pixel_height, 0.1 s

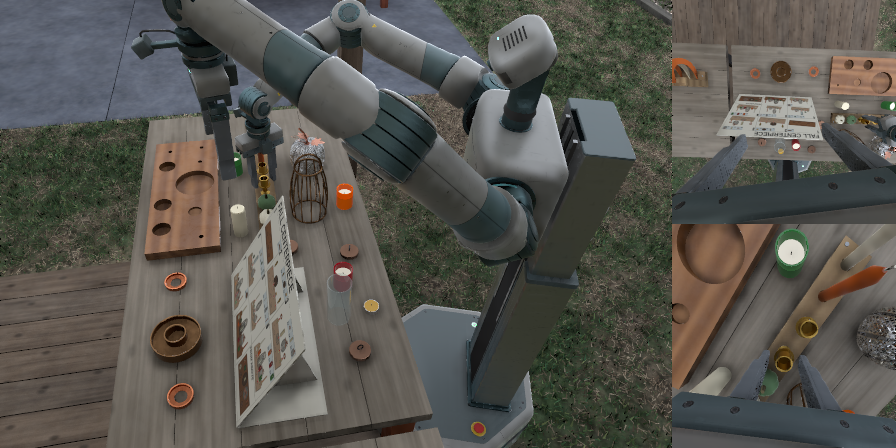R -201 985 1203, 0 100 0, 81 0 59, 50. L -195 538 741, 0 100 0, -36 -1 93, 128. Base. Camera 1065, 1 70 72, 100 -2 0

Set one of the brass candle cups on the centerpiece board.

R263179077 L219147527 B500500500
